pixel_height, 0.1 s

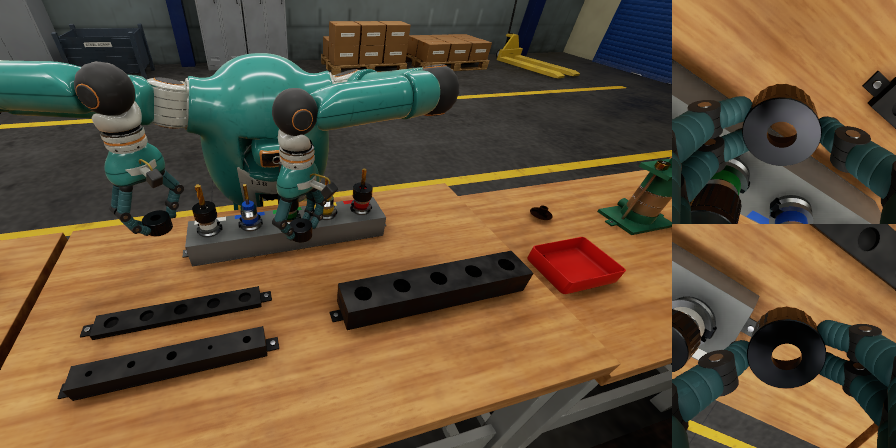R -326 394 488, 0 100 -1, -63 0 -78, 38, tips 0 -27 145, 12 28 146, -12 27 146. L -59 428 514, 0 100 0, -62 0 -79, 37, tips 0 28 145, 12 -27 146, -12 -27 146. Base. Camera 549, 2 63 78, 100 -3 0

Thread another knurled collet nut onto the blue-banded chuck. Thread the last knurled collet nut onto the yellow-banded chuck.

R167192200501483500485t500530488i500476493m500476492 L301210154500486500485t500471488i500524492m500524492 B500500500
